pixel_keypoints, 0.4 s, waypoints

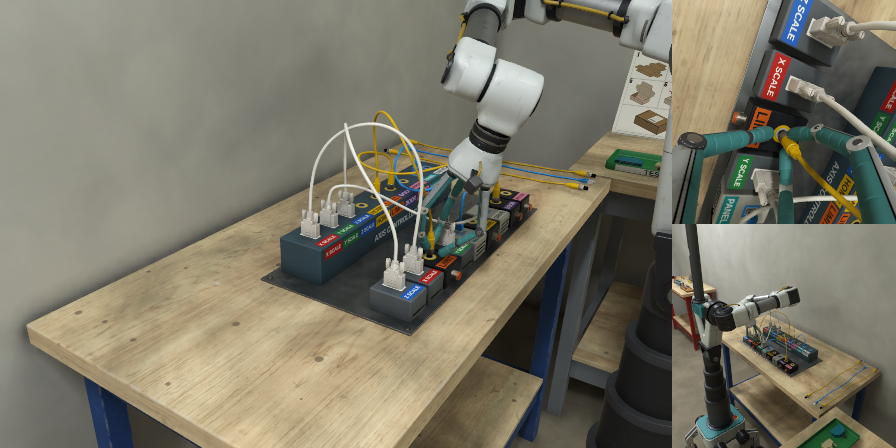R 170 34 1042, -30 77 56, -67 -59 45, 18, tips 0 -19 200, 11 5 201, -11 9 201. Base. Camera 532, 0 -91 -41

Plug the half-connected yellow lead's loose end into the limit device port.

R625446502609545497585516505t500496499i511510498m488503497 B500500500
